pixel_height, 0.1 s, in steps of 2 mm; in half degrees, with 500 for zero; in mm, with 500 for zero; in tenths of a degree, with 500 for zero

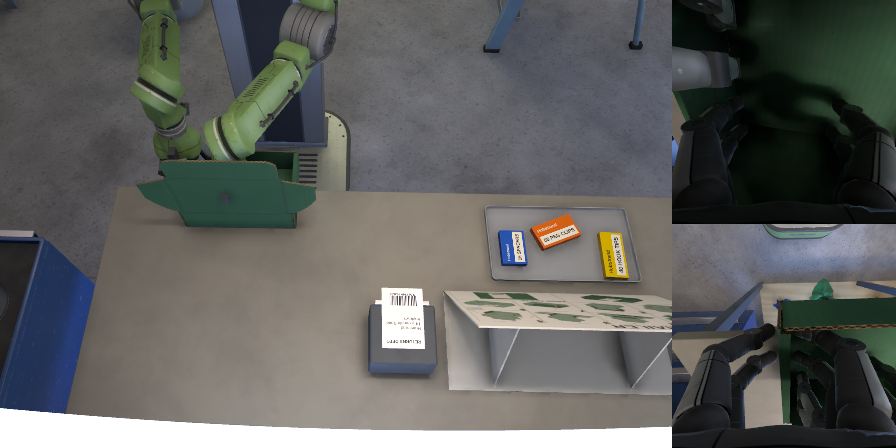R -315 1044 648, 2 100 -9, 100 -2 -2, 18, tips 18 -17 144, 18 17 144, -18 17 144, -18 -17 144. L -237 1047 572, -21 98 -1, 98 21 -1, 100, tips 19 62 147, 18 -54 149, -18 -54 149, -18 61 147. Base. Camera 1898, 0 89 45, 100 0 0

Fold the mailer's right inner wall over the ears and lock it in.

R188169438503500500511t500495502i500504502m500506503r500495502 L224207421501501504504t500498501i500494499m500494499r500498501 B500500500
